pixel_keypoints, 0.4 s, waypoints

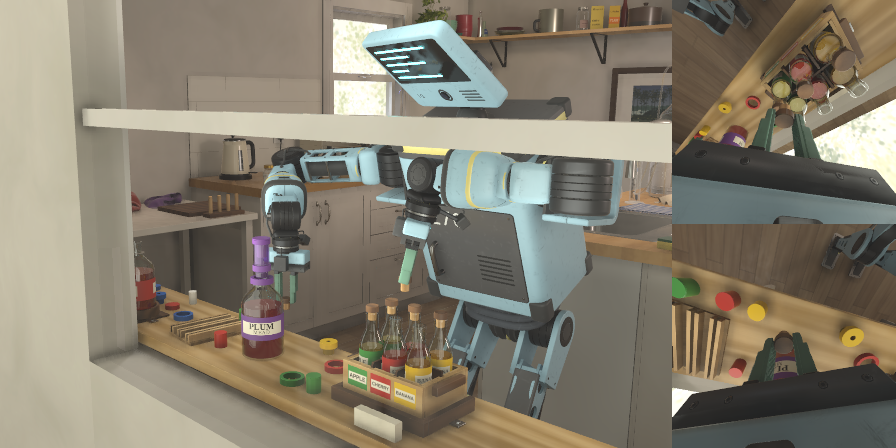R -124 184 1748, -1 98 18, 96 6 -27, 25. L 140 104 1408, -21 95 21, -20 17 -97, 25. Base. Camera 599, 0 -98 -18

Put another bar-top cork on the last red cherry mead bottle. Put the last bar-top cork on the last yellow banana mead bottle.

R460542483453612482467614483 L571507453557600454557592451 B500500500
